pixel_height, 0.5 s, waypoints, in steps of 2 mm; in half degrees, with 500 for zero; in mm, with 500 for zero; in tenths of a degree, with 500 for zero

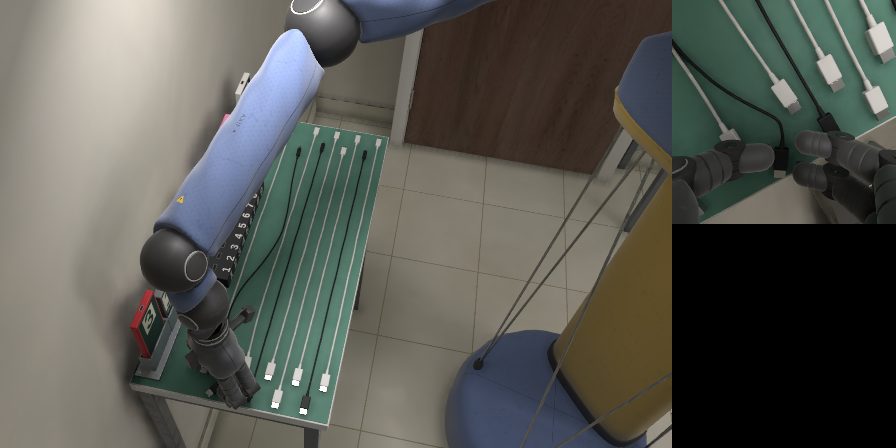R -155 1071 466, 2 100 -1, 69 -2 -72, 16, tips 0 -20 158, 15 19 160, -15 19 160. Base. Camera 1889, 3 79 61, 100 -4 0

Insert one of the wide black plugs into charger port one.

R221381402501501498501t500500500i500500500m500500500 B500500500
